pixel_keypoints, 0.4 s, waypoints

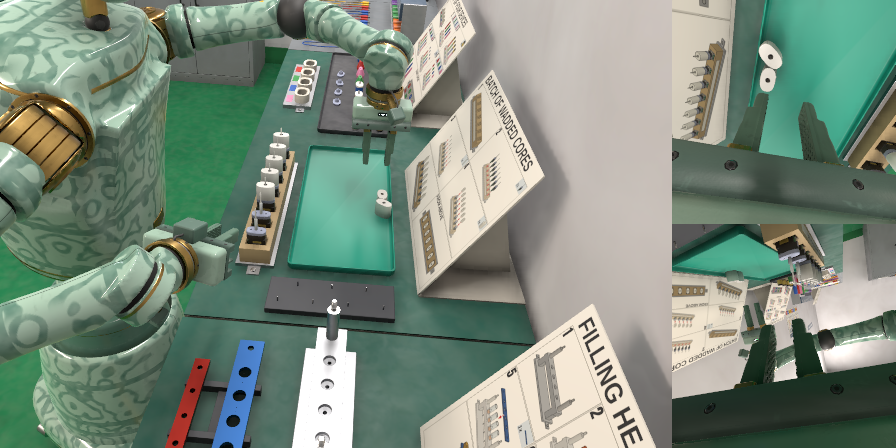R -168 15 814, 30 -26 92, -94 -25 23, 18. L 82 -134 1102, -6 80 60, -100 -7 -1, 32. Base. Camera 678, 5 -80 -60

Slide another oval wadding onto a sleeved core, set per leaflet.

R342553500 L553356537535432535559434535
